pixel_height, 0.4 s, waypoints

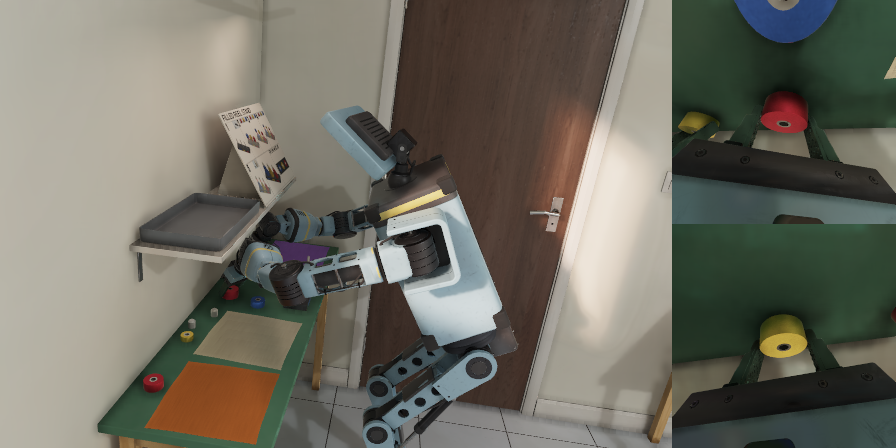R -292 778 1660, -47 88 0, 1 0 -100, 57. L -298 780 1483, -42 85 33, -61 1 -79, 57. Base. Camera 804, 3 33 95, 100 -9 0

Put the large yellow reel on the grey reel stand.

R274256101499456500495 L229289023500500500495 B500500500
